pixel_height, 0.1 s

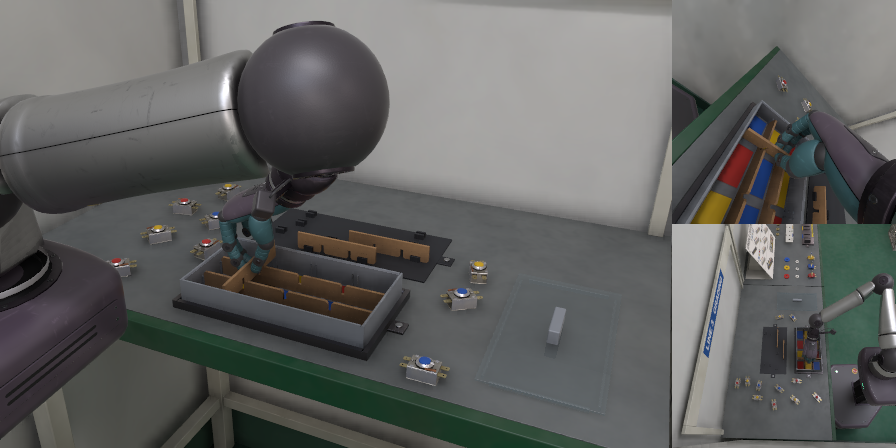R -118 455 820, 0 99 14, -90 -6 44, 0, tips 15 39 124, 24 54 125, 7 54 125, -10 42 56, -22 42 51. Camera 501, 0 43 90, 100 0 0

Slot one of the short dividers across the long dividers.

R250263045t501507497i499496498m499497499r500500500l501500500
